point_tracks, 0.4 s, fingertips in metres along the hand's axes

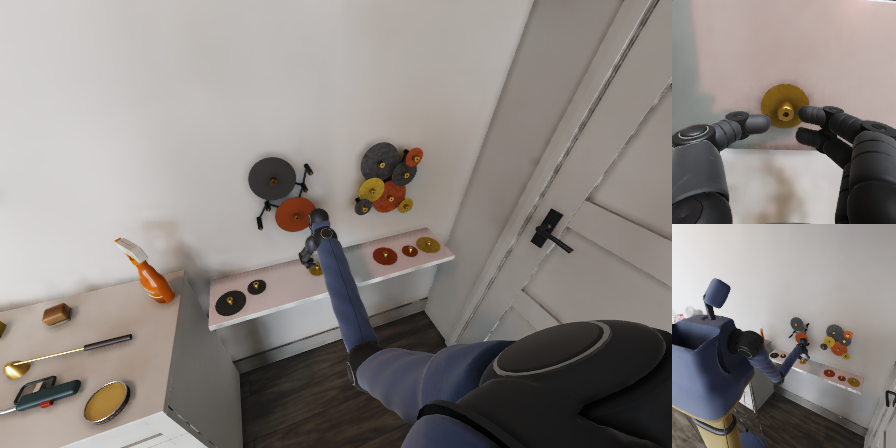R -81 174 1141, -6 74 67, -94 18 -28, 31, tips 0 -27 159, 15 26 160, -15 26 160. Base. Head -30 38. Camera 885, 0 -79 -62
0: (317.3, 243.2, 1.061)
1: (322.3, 260.4, 1.148)
2: (311.5, 262.9, 1.134)
3 thumb: (0.000, -0.027, 0.159)
4 index: (0.015, 0.026, 0.160)
5 middle: (-0.015, 0.026, 0.160)
base: (0.000, 0.000, 0.000)
head: (-0.519, 0.658)

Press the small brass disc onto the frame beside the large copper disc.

0: (317.2, 243.8, 1.064)
1: (322.2, 260.8, 1.151)
2: (311.5, 263.3, 1.137)
